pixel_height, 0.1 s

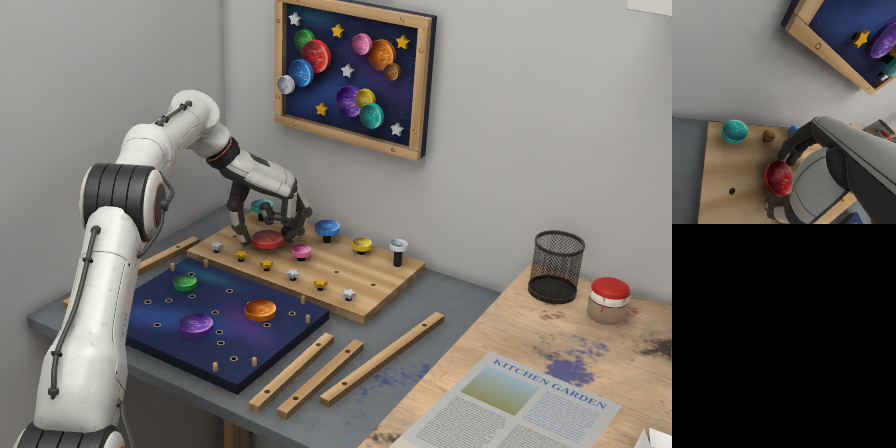R -107 833 1573, 3 100 0, 95 -3 30, 62, tips 22 25 176, 33 108 178, 9 109 178, -14 57 94, -30 55 85. Base. Camera 886, 2 46 89, 100 -3 0

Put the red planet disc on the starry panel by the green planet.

R266234051500500500494t499504500i500497500m500497500r500500499l500500499 B500500500
